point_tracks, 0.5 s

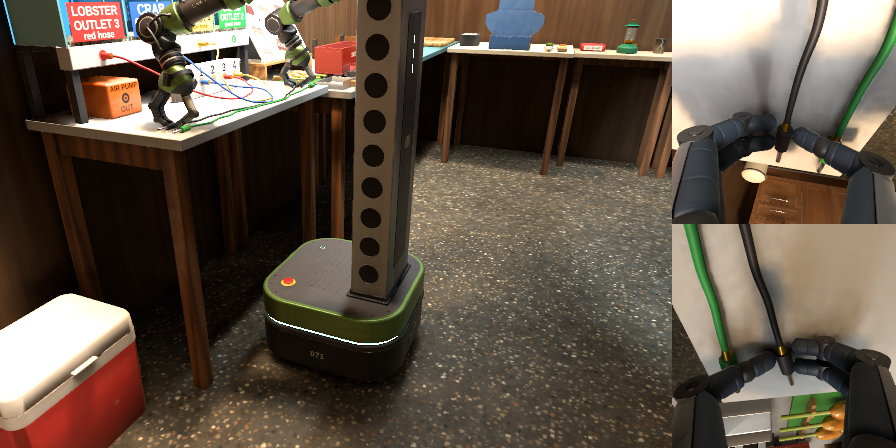R -143 -505 1827, -6 79 61, -96 -20 18, 15, tips 0 -16 128, 12 16 131, -12 16 131. L -414 -243 1254, -17 95 27, 92 25 -31, 16, tips 0 17 128, 12 -16 131, -12 -16 131. Base. Camera 1108, 1 -91 -42
0: (296.4, 53.5, 1.754)
1: (300.7, 86.8, 1.824)
2: (291.6, 85.3, 1.830)
3: (0.000, -0.016, 0.128)
4: (0.012, 0.016, 0.131)
5: (-0.012, 0.016, 0.131)
10: (175.6, 78.3, 1.221)
11: (177.3, 128.4, 1.248)
12: (165.7, 125.6, 1.259)
13: (0.000, 0.017, 0.128)
14: (0.012, -0.016, 0.131)
15: (-0.012, -0.016, 0.131)
base: (0.000, 0.000, 0.000)

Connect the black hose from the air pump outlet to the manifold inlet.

0: (296.0, 54.2, 1.756)
1: (299.7, 87.4, 1.826)
2: (291.7, 86.0, 1.832)
3: (0.000, -0.015, 0.129)
4: (0.012, 0.012, 0.130)
5: (-0.012, 0.012, 0.130)
10: (175.3, 79.5, 1.223)
11: (176.1, 129.3, 1.251)
12: (165.9, 126.8, 1.260)
13: (0.000, 0.017, 0.129)
14: (0.012, -0.010, 0.130)
15: (-0.012, -0.013, 0.130)
